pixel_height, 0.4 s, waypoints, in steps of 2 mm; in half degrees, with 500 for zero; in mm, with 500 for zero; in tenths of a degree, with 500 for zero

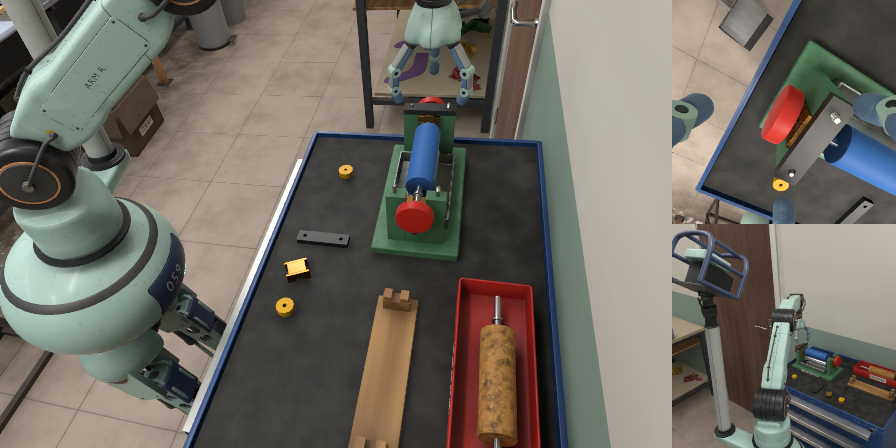R 114 461 731, 0 100 0, -22 0 -97, 106, tips 0 -61 146, 53 30 147, -53 30 146. Base. Camera 1572, -9 74 67, 99 12 0

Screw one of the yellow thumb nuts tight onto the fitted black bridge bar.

R415086559500446500467t500512500i482490500m518490500 B500500500
